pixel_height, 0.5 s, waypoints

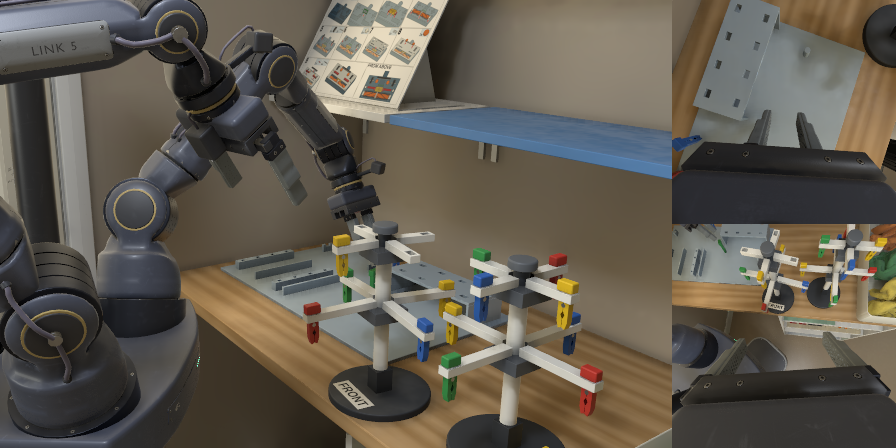R -86 192 841, 38 83 40, 72 0 -69, 110. L 77 457 1437, 35 89 -29, -64 0 -77, 36. Base. Camera 597, 0 28 96, 100 -2 0

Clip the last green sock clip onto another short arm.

R261183405500500500500 L372247120501500500500 B500500500
